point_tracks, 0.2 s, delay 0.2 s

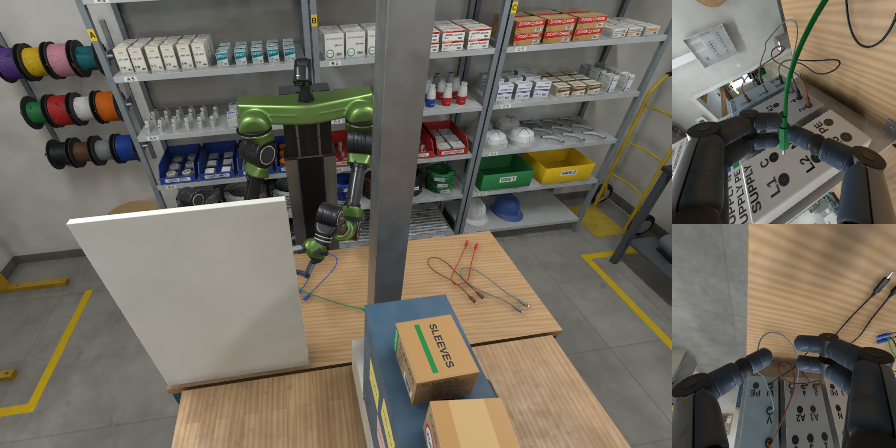R -542 136 1395, 26 95 19, 88 -32 35, 22, tips 0 -20 130, 12 18 131, -12 19 131. L -165 154 1232, -81 57 -12, 53 81 27, 5, tips 0 11 127, 12 -10 130, -12 -11 130. Base. Camera 1113, -3 -78 -63
0: (181.2, 229.0, 1.372)
1: (186.5, 260.7, 1.387)
2: (197.6, 256.9, 1.402)
3: (0.000, -0.020, 0.130)
4: (0.012, 0.018, 0.131)
5: (-0.012, 0.019, 0.131)
10: (315.2, 248.3, 1.247)
11: (288.0, 271.9, 1.236)
12: (283.9, 266.2, 1.229)
13: (0.000, 0.011, 0.127)
14: (0.012, -0.010, 0.130)
15: (-0.012, -0.011, 0.130)
base: (0.000, 0.000, 0.000)

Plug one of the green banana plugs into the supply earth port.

0: (181.2, 229.0, 1.372)
1: (186.4, 260.7, 1.387)
2: (197.7, 256.9, 1.402)
3: (0.000, -0.021, 0.130)
10: (301.2, 276.2, 1.250)
11: (274.9, 296.5, 1.271)
12: (271.2, 293.2, 1.261)
13: (0.000, 0.002, 0.122)
14: (0.012, -0.003, 0.126)
15: (-0.012, -0.002, 0.126)
